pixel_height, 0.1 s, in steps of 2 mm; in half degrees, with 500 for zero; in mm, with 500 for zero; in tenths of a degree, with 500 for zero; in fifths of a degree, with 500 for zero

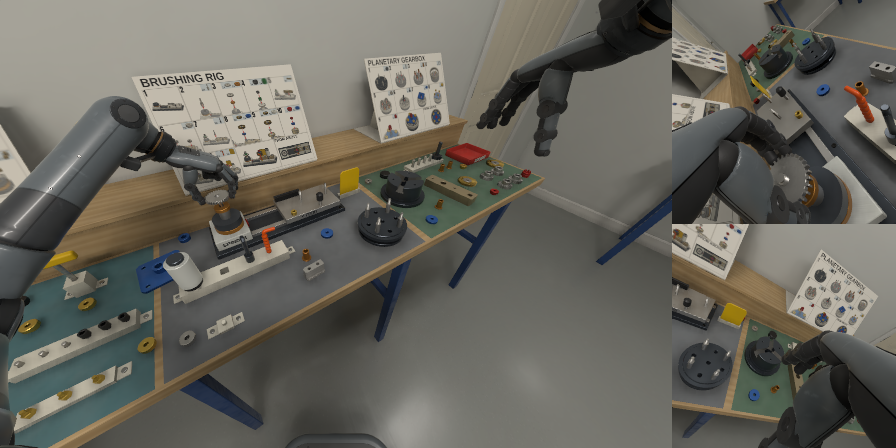R 292 135 376, 0 100 0, -17 0 99, 96, tips 17 -13 122, 29 106 123, 6 107 125, -18 107 121. L -306 330 477, 0 100 4, -88 2 -48, 54, tips 17 -10 124, 27 -80 125, 6 -82 125, -14 -43 56. Base. Head 0 42. Camera 1344, 0 67 74, 100 0 0

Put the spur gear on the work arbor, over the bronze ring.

R512132605 L218199499500500500485t501481498i500509499m499511498r500500500 E500500
